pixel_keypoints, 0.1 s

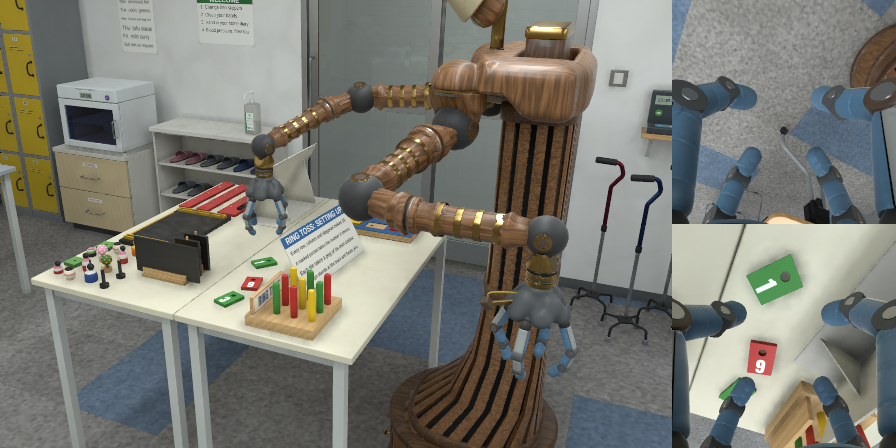R -242 5 2244, 0 93 37, 75 25 -61, 103, tips 0 -61 179, 61 0 179, 0 61 179, -61 0 178. L 408 287 1358, 0 93 36, -80 -22 56, 80, tips 0 49 179, 49 0 179, 0 -50 179, -50 0 179. Base. Camera 1755, 1 -93 -37

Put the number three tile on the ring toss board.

R429452500419494499441506502t500499500i500500500m500500500r499500500 L698626500670691499713713501t500500501i500500500m500500500r500500500 B500548499
